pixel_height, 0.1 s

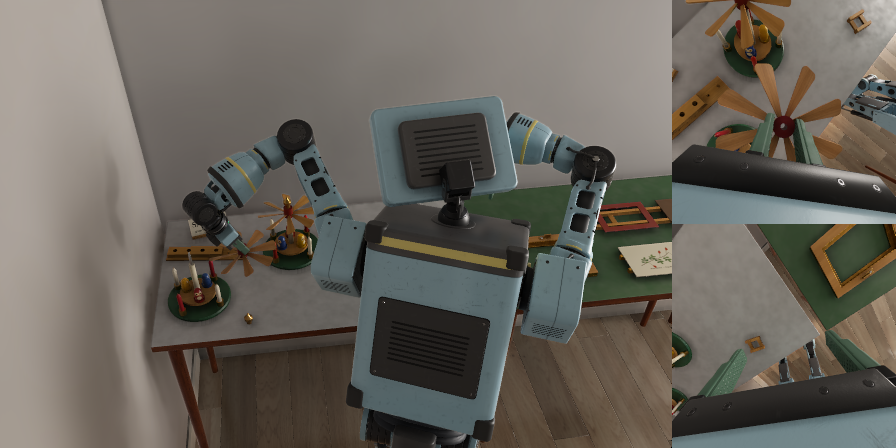R 348 1147 1466, 0 100 0, 95 0 -31, 110. L -302 1238 1351, 38 89 26, 55 1 -84, 27. Base. Camera 1462, -2 65 76, 100 3 0

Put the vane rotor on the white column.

R469190316 L218240242500464500496
